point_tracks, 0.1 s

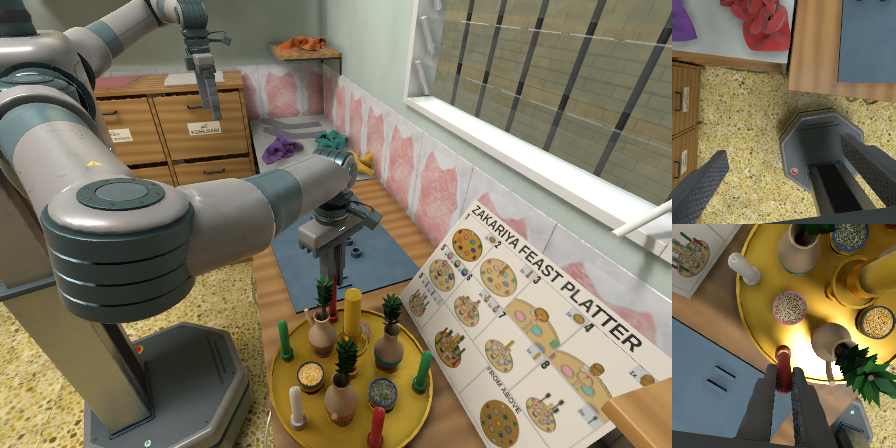R -7 123 701, 0 82 57, -69 41 -59, 17. L -399 -366 1063, 0 82 57, 51 49 -70, 128. Base. Camera 633, 0 -82 -57
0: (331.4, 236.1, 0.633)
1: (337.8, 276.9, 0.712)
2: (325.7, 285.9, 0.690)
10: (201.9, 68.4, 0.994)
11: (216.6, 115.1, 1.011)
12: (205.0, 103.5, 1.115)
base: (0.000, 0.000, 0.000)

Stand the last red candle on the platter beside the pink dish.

0: (330.9, 235.6, 0.635)
1: (334.7, 278.5, 0.709)
2: (328.1, 283.3, 0.697)
10: (201.9, 68.3, 0.994)
11: (216.6, 115.0, 1.011)
12: (205.0, 103.6, 1.115)
